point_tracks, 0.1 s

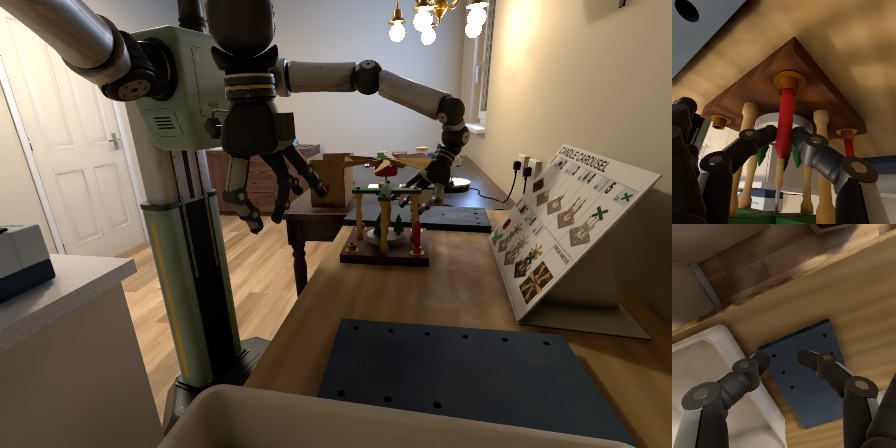R -94 -12 459, 6 94 33, 52 -31 80, 23, tips 0 -21 145, 23 102 129, 0 19 147, -23 102 129. L 236 -48 975, -46 89 0, 53 28 -80, 9, tips 0 14 145, 23 -82 143, 0 -12 147, -23 -88 141. Base. Camera 371, -5 -95 -32
0: (253.8, 122.6, 0.420)
1: (254.6, 219.2, 0.442)
2: (276.0, 210.1, 0.476)
3: (0.000, -0.021, 0.145)
4: (0.023, 0.102, 0.129)
5: (0.000, 0.019, 0.147)
6: (-0.023, 0.102, 0.129)
10: (436.0, 169.7, 0.975)
11: (420.3, 207.8, 0.964)
12: (413.0, 205.3, 0.987)
13: (0.000, 0.014, 0.145)
14: (0.023, -0.082, 0.143)
15: (0.000, -0.012, 0.147)
16: (-0.023, -0.088, 0.141)
base: (0.000, 0.000, 0.000)

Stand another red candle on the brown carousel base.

0: (253.9, 122.7, 0.420)
1: (254.6, 219.2, 0.442)
2: (275.9, 210.1, 0.476)
3: (0.000, -0.021, 0.146)
4: (0.023, 0.103, 0.130)
6: (-0.023, 0.103, 0.130)
10: (436.2, 169.9, 0.976)
11: (419.4, 207.6, 0.968)
12: (414.4, 205.9, 0.984)
13: (0.000, 0.011, 0.144)
15: (0.000, -0.007, 0.145)
16: (-0.023, -0.087, 0.141)
